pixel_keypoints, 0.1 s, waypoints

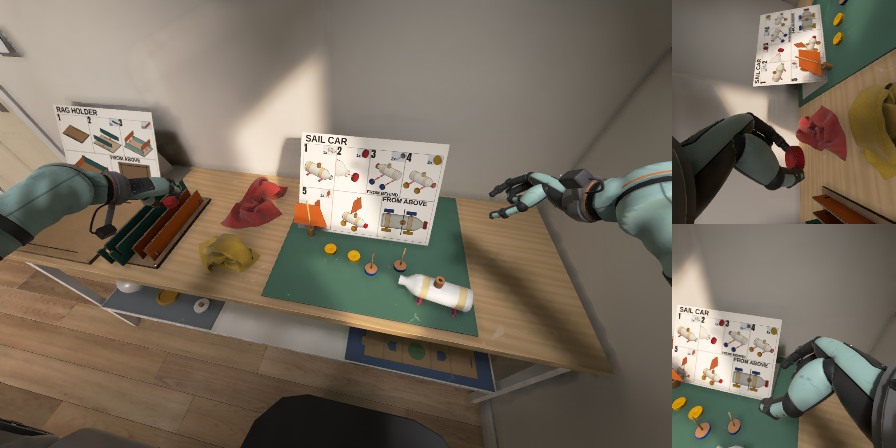R 301 -39 474, -58 35 74, 37 -70 62, 32, tips 13 9 104, 13 70 105, 5 37 62. L -404 -59 613, -19 23 95, -81 52 -28, 17, tips 12 -17 104, 13 -56 105, 5 -38 53. Base. Head 11 42. Camera 642, -2 -67 -74

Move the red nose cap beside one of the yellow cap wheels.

R733432525655492514653461524t500492500i500508500m500500500 L315437504336468507345462500t500491498i501509498m500500500 B500500500 E497500
